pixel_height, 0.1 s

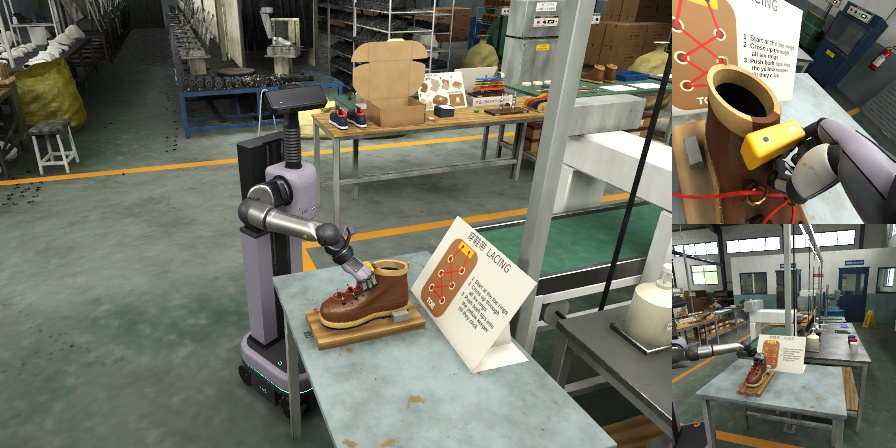R 86 816 1241, 20 93 30, 72 7 -69, 0, tips 14 32 91, 15 47 92, 6 36 62, -8 33 56. Base. Camera 968, 0 44 90, 100 1 0

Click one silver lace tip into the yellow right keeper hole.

R366285152t500503500i500495500m500500500r500500500 B500500500
